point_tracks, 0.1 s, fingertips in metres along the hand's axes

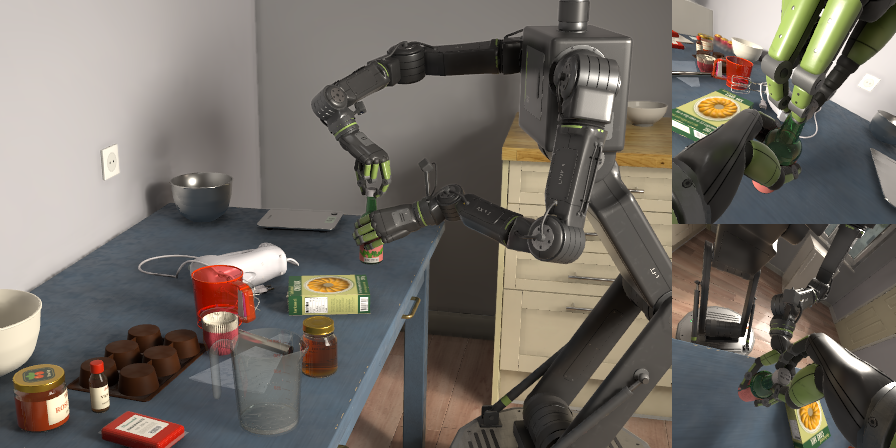R 83 -77 2127, 2 95 30, 82 15 -55, 20, tips 14 27 124, 24 61 125, 6 63 125, -10 43 56, -22 42 51. L 68 14 2165, -53 33 78, 80 -11 59, 31, tips 19 -19 124, 24 -62 125, 4 -68 126, -12 -72 122, -28 -67 109. Camera 753, -1 -96 -29
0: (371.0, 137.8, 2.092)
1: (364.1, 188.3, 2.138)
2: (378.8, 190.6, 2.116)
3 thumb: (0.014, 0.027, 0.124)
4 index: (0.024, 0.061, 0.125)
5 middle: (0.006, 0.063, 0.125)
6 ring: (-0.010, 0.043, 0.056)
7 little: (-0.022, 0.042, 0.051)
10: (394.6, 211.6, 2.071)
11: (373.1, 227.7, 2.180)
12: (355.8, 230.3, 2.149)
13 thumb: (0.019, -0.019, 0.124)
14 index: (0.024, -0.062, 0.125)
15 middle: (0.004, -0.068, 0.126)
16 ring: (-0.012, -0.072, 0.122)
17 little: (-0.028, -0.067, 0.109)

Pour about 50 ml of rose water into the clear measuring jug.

0: (371.1, 137.8, 2.092)
1: (368.1, 188.5, 2.136)
2: (375.2, 190.6, 2.117)
3 thumb: (0.015, 0.044, 0.120)
4 index: (0.022, 0.053, 0.122)
5 middle: (0.006, 0.055, 0.122)
6 ring: (-0.010, 0.042, 0.056)
10: (394.7, 210.9, 2.071)
11: (370.7, 227.6, 2.175)
12: (358.4, 229.4, 2.153)
13 thumb: (0.021, -0.064, 0.107)
14 index: (0.020, -0.039, 0.116)
15 middle: (0.004, -0.055, 0.121)
16 ring: (-0.012, -0.066, 0.120)
17 little: (-0.027, -0.064, 0.108)
